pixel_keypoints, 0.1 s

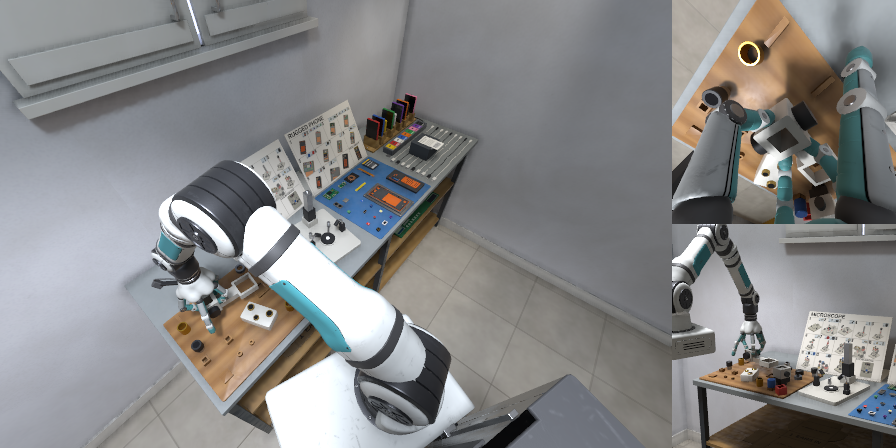R -390 236 858, -1 66 75, 76 -48 43, 46, tips 0 -31 145, 100 -32 140, 17 26 145, -17 26 145, -89 -29 145. Base. Camera 904, 0 -66 -75

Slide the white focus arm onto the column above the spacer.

R366558496371596502388585490t500537475i500500500m485468480r515468480l500500500 B500500500
